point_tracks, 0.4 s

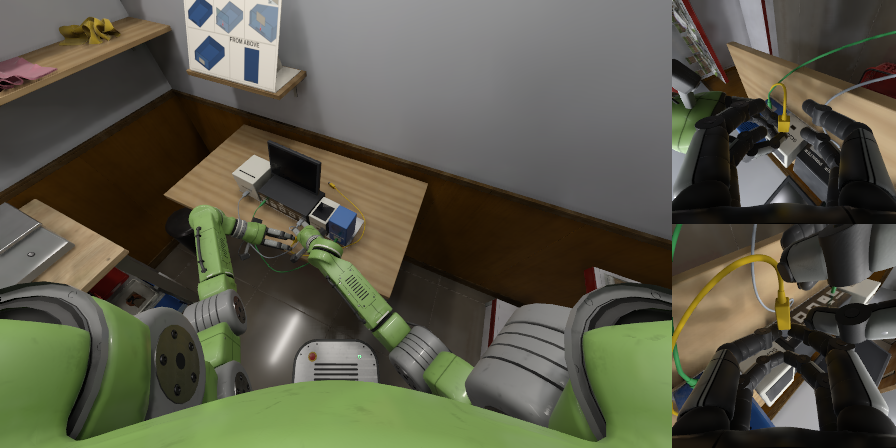R -115 27 817, -35 -22 91, -60 -69 -40, 2, tips 18 -8 146, 18 11 146, -18 4 146, -18 -6 145. L -175 66 787, 77 31 55, -59 5 80, 40, tips 19 27 147, 18 -28 147, -18 -28 147, -18 29 146. Base. Camera 808, 0 -53 -85
0: (311.9, 240.1, 0.708)
1: (305.4, 232.6, 0.822)
2: (301.4, 228.4, 0.813)
3: (0.018, -0.008, 0.146)
4: (0.018, 0.011, 0.146)
5: (-0.018, 0.004, 0.146)
6: (-0.018, -0.006, 0.145)
10: (251.7, 231.9, 0.720)
11: (281.7, 241.6, 0.811)
12: (288.8, 241.9, 0.763)
13: (0.019, 0.027, 0.147)
14: (0.018, -0.028, 0.147)
15: (-0.018, -0.028, 0.147)
16: (-0.018, 0.029, 0.146)
base: (0.000, 0.000, 0.000)

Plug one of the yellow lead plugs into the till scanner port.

0: (311.9, 240.1, 0.708)
1: (305.3, 232.4, 0.821)
2: (301.6, 228.7, 0.813)
3: (0.019, 0.004, 0.140)
4: (0.019, -0.008, 0.137)
5: (-0.018, -0.014, 0.135)
6: (-0.018, 0.012, 0.136)
10: (259.5, 235.0, 0.736)
11: (289.8, 243.5, 0.817)
12: (294.0, 244.0, 0.788)
13: (0.019, 0.014, 0.147)
14: (0.018, -0.015, 0.147)
15: (-0.018, -0.015, 0.147)
16: (-0.018, 0.016, 0.147)
